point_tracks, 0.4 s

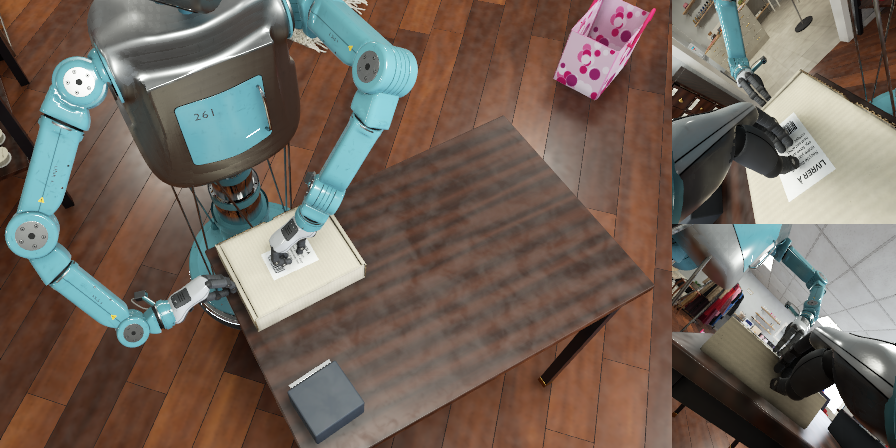R -250 150 1418, 66 5 75, 58 -66 -47, 8, tips 15 35 124, 21 59 126, 4 58 125. L -100 68 1427, 11 47 88, 88 -46 13, 17, tips 15 -31 125, 21 -63 125, 4 -62 125. Base. Camera 1334, -2 -52 -86
0: (181.2, 290.1, 1.329)
1: (222.6, 292.2, 1.425)
2: (228.7, 284.7, 1.412)
3: (0.015, 0.035, 0.124)
4: (0.021, 0.059, 0.126)
5: (0.004, 0.058, 0.125)
10: (281.7, 228.3, 1.321)
11: (298.6, 248.7, 1.429)
12: (284.4, 256.0, 1.424)
13: (0.015, -0.031, 0.125)
14: (0.021, -0.063, 0.125)
15: (0.004, -0.062, 0.125)
base: (0.000, 0.000, 0.000)

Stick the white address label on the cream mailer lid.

0: (181.7, 290.3, 1.329)
1: (222.9, 292.5, 1.426)
2: (229.2, 284.8, 1.412)
4: (0.021, 0.058, 0.125)
5: (0.004, 0.059, 0.126)
10: (274.2, 232.1, 1.323)
11: (293.6, 251.0, 1.431)
12: (275.9, 260.2, 1.425)
13: (0.014, -0.031, 0.124)
14: (0.022, -0.074, 0.127)
15: (0.003, -0.069, 0.128)
